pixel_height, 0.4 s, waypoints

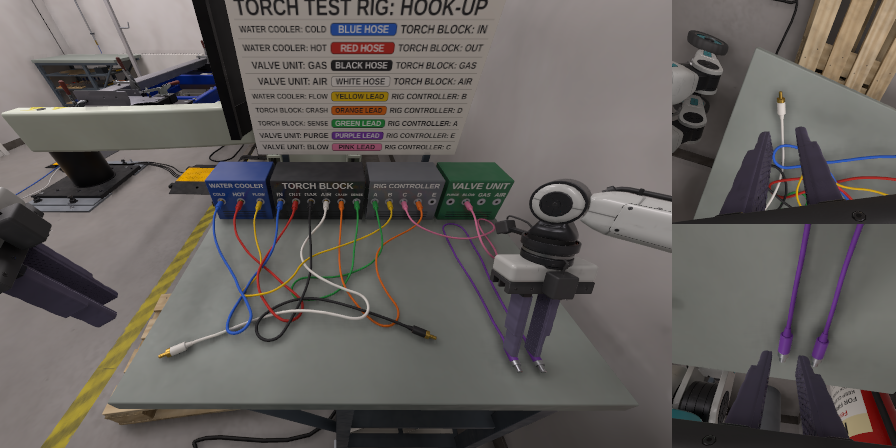R 326 443 186, 0 91 -41, 100 0 0, 27. L -327 309 185, 17 98 10, -53 0 85, 27. Base. Head 1 41. Camera 488, 0 65 76, 100 0 0

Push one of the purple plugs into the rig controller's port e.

R513352017499501500500 L101305179
